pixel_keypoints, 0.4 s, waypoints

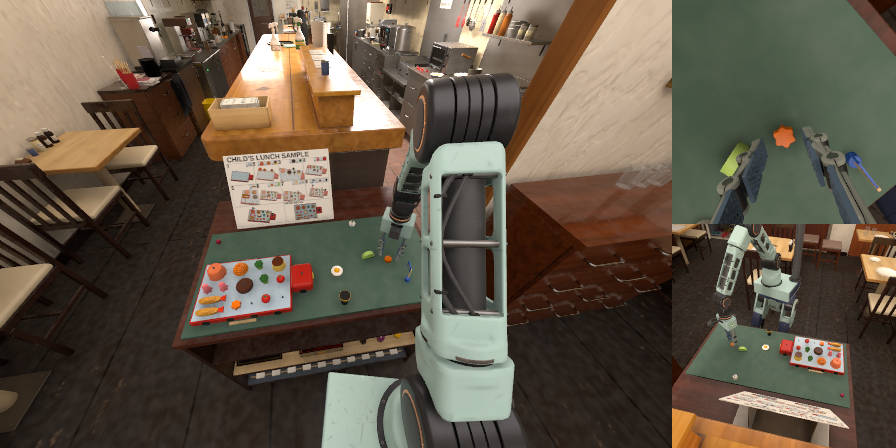R 194 103 808, 0 70 71, 92 27 -27, 46. Base. Camera 707, 0 -70 -71

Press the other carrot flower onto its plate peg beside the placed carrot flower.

R558513522543542518560550519 B500499500
